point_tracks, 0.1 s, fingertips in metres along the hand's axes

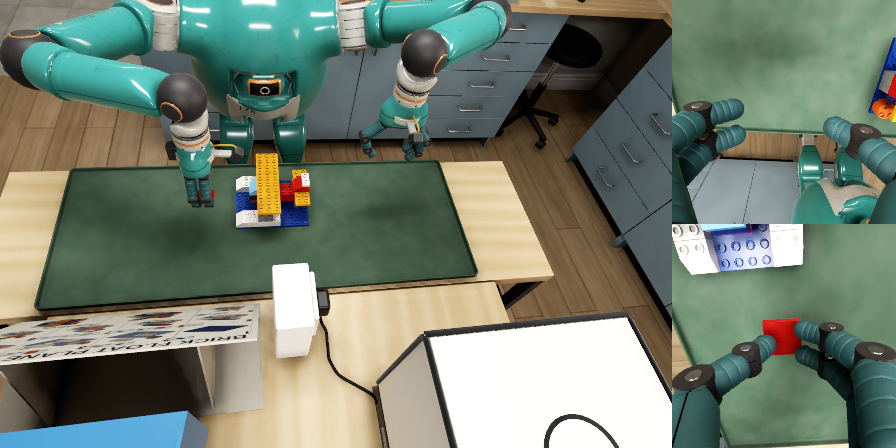R -260 -63 806, -13 54 83, 10 84 -53, 14, tips 0 -15 145, 12 16 146, -12 16 146. L 112 -146 843, -12 53 84, -98 5 -18, 59, tips 0 39 137, 12 -37 138, -12 -37 139. Base. Camera 778, 12 -54 -83
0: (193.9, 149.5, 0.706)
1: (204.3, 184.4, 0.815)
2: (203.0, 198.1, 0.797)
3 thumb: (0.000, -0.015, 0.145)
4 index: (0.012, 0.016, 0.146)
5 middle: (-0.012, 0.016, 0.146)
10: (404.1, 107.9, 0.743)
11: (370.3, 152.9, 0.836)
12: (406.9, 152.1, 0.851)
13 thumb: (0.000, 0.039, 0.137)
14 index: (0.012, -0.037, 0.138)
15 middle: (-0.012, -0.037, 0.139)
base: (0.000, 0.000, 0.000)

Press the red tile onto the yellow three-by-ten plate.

0: (225.0, 137.0, 0.709)
1: (231.5, 175.8, 0.814)
2: (231.2, 183.7, 0.804)
3 thumb: (0.000, 0.007, 0.134)
4 index: (0.012, -0.003, 0.138)
5 middle: (-0.012, -0.002, 0.139)
10: (404.1, 107.8, 0.743)
11: (370.2, 152.9, 0.836)
12: (407.0, 152.0, 0.851)
14 index: (0.012, -0.038, 0.139)
15 middle: (-0.012, -0.038, 0.139)
